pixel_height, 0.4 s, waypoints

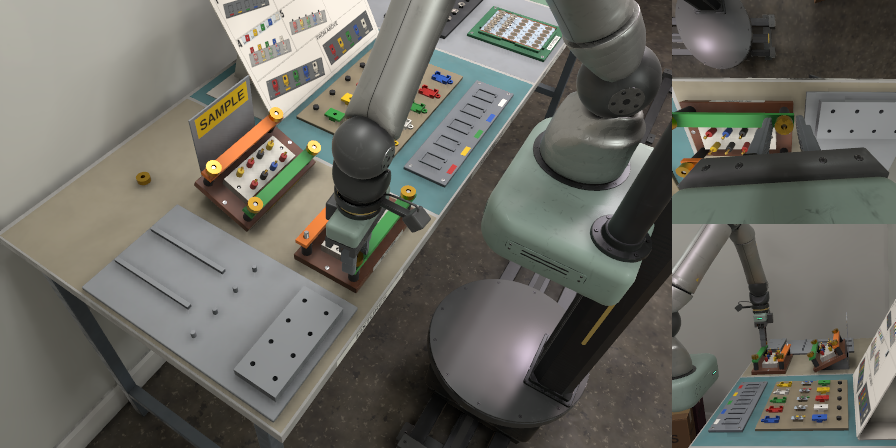R 40 684 508, 0 100 0, -47 0 -88, 34. Base. Camera 755, 1 77 64, 100 -2 0

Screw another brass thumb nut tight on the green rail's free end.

R355255071500404500501 B500500500
